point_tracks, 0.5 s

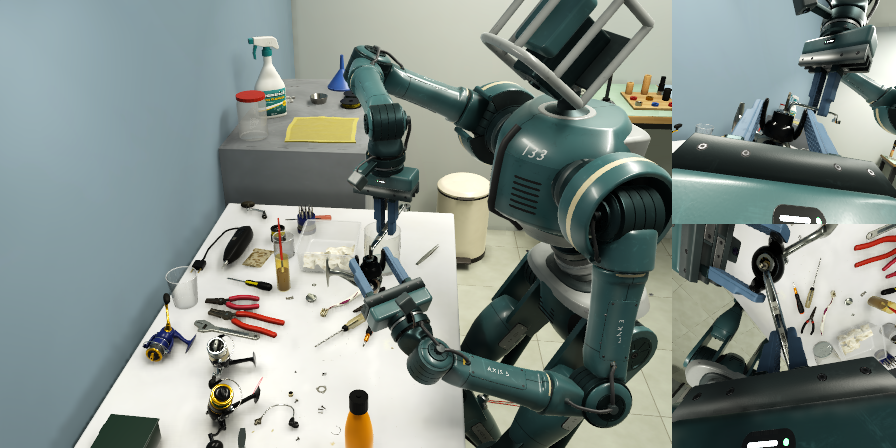R 95 5 1161, 5 86 51, -90 -18 39, 12. L 63 66 1107, -43 -76 49, 90 -31 32, 56. Base. Camera 1609, -2 -87 -49
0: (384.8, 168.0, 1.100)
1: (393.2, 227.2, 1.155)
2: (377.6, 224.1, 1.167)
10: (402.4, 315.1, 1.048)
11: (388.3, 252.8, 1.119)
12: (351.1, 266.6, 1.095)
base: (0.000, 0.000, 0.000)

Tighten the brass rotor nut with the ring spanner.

0: (342.0, 170.7, 1.082)
1: (343.4, 225.2, 1.155)
2: (335.1, 228.8, 1.144)
10: (402.2, 315.0, 1.048)
11: (385.8, 253.5, 1.117)
12: (353.2, 265.6, 1.096)
